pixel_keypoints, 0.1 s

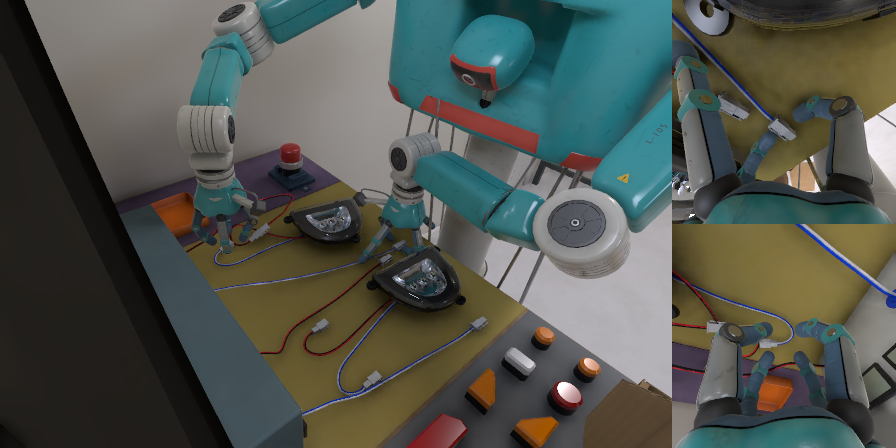R -197 25 707, -4 77 64, -98 11 -19, 38, tips 0 -26 123, 25 0 123, 0 25 123, -25 0 123. L 128 46 806, -4 78 63, -57 -53 62, 29, tips 0 22 111, 95 0 110, 0 -21 111, -96 0 108. Base. Camera 1403, 3 -78 -63

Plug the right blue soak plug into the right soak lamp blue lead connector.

R384462531412535529377542527i500500500m500500500r499500500 L569464502554526500567543505t500500500i502500498m500500499r501500500 B500500500
